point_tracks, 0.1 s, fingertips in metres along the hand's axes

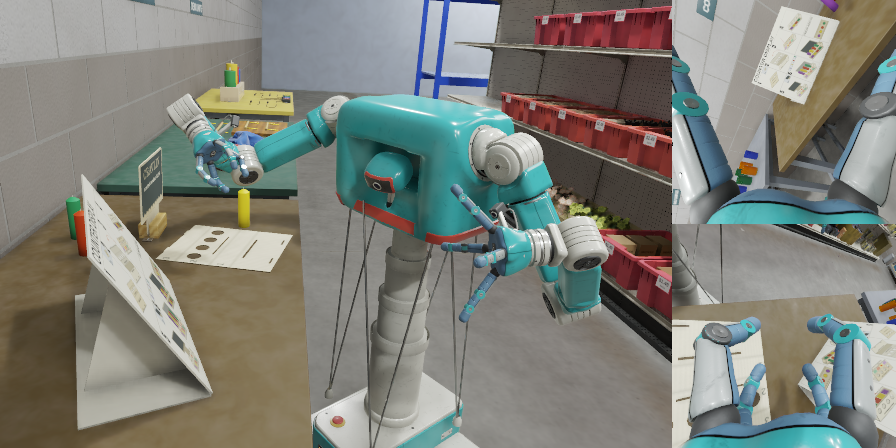R -248 -109 1167, 56 77 -31, -73 29 -61, 69, tips 0 -42 123, 41 0 123, 0 41 123, -41 0 123. L 178 49 806, -100 8 -1, -2 -6 100, 126, tips 0 105 99, 104 0 100, 0 -104 100, -104 0 100. Base. Camera 523, 5 -94 -35
0: (203.0, 138.8, 1.204)
1: (244.2, 171.5, 1.195)
2: (210.8, 180.4, 1.140)
3 thumb: (0.000, -0.042, 0.123)
4 index: (0.041, 0.000, 0.123)
5 middle: (0.000, 0.041, 0.123)
6 ring: (-0.041, 0.000, 0.123)
10: (520.8, 247.8, 0.808)
11: (436.5, 248.7, 0.879)
12: (458.4, 259.9, 0.733)
13 thumb: (0.000, 0.105, 0.099)
14 index: (0.104, 0.000, 0.100)
15 middle: (0.000, -0.104, 0.100)
16 ring: (-0.104, 0.000, 0.100)
base: (0.000, 0.000, 0.000)

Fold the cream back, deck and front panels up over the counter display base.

0: (203.1, 138.7, 1.205)
1: (244.4, 171.4, 1.195)
2: (210.8, 180.4, 1.140)
4 index: (0.042, 0.000, 0.123)
5 middle: (0.000, 0.042, 0.123)
6 ring: (-0.042, 0.000, 0.123)
10: (520.9, 247.8, 0.808)
11: (436.5, 248.6, 0.879)
12: (458.5, 259.8, 0.733)
14 index: (0.105, 0.000, 0.099)
15 middle: (0.000, -0.105, 0.099)
16 ring: (-0.105, 0.000, 0.099)
base: (0.023, 0.001, -0.022)
